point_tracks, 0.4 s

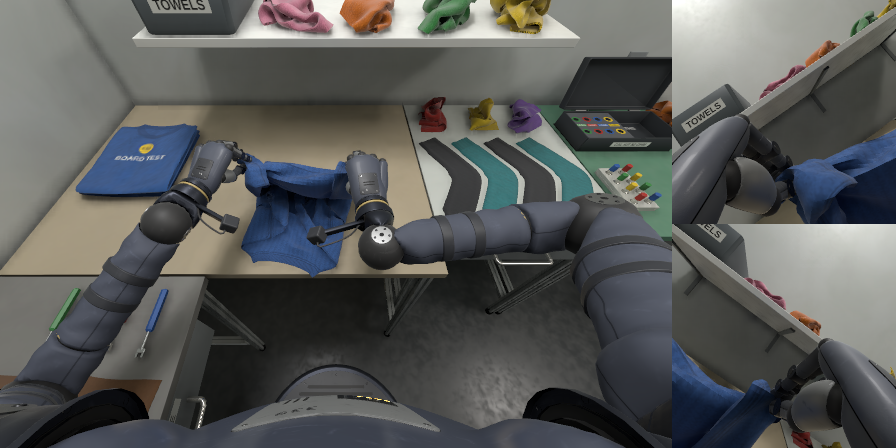R 35 -116 567, -8 -27 96, -6 -96 -28, 0, tips 15 39 125, 21 52 126, 6 54 127, -13 47 122, -27 49 109. L -207 -143 588, 23 -25 94, -19 94 30, 1, tips 13 -35 124, 21 -51 126, 1 -51 128, -13 -47 122, -28 -49 109. Base. Head 0 54. Camera 597, 0 -58 -81
0: (360.3, 175.3, 0.452)
1: (351.1, 174.7, 0.570)
2: (350.7, 165.4, 0.565)
3: (0.015, 0.039, 0.125)
4: (0.021, 0.052, 0.126)
5: (0.006, 0.054, 0.127)
6: (-0.013, 0.047, 0.122)
7: (-0.027, 0.049, 0.109)
10: (207.1, 161.5, 0.475)
11: (243.6, 164.7, 0.591)
12: (244.3, 155.4, 0.585)
13: (0.013, -0.035, 0.124)
14: (0.021, -0.051, 0.126)
15: (0.001, -0.051, 0.128)
16: (-0.013, -0.047, 0.122)
17: (-0.028, -0.049, 0.109)
base: (0.000, 0.000, 0.000)
head: (-0.001, 0.950)

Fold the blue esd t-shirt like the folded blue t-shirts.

0: (356.8, 192.9, 0.451)
1: (348.1, 191.0, 0.570)
2: (347.6, 181.8, 0.565)
3: (0.020, 0.076, 0.106)
4: (0.019, 0.028, 0.115)
5: (0.005, 0.040, 0.120)
7: (-0.027, 0.050, 0.109)
10: (203.8, 174.7, 0.479)
11: (241.1, 177.5, 0.595)
12: (242.1, 168.9, 0.590)
13: (0.020, -0.071, 0.107)
14: (0.019, -0.029, 0.116)
15: (0.005, -0.037, 0.120)
17: (-0.028, -0.050, 0.109)
